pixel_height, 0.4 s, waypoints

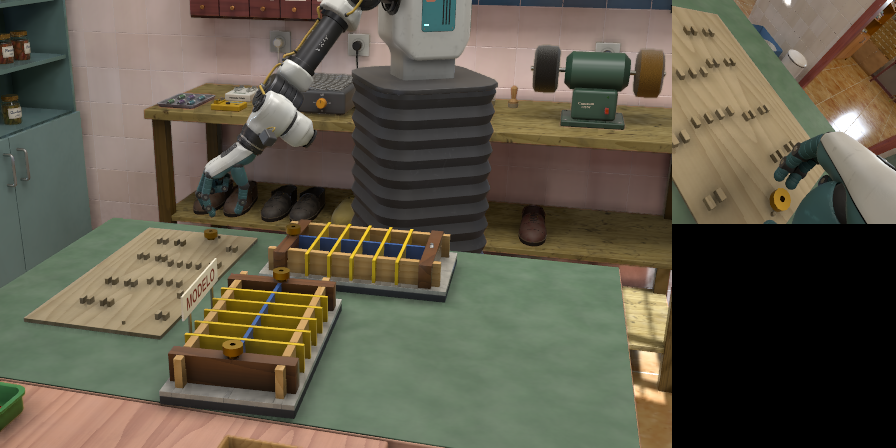R -229 555 1646, 0 100 0, -99 0 -16, 38, tips 15 20 124, 23 73 126, 6 73 125, -10 41 65, -22 39 59. Base. Camera 640, 0 34 94, 100 0 0

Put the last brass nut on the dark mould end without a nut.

R209211068500517500501t500500500i500500500m500500500r500500500l500500500 B500500500
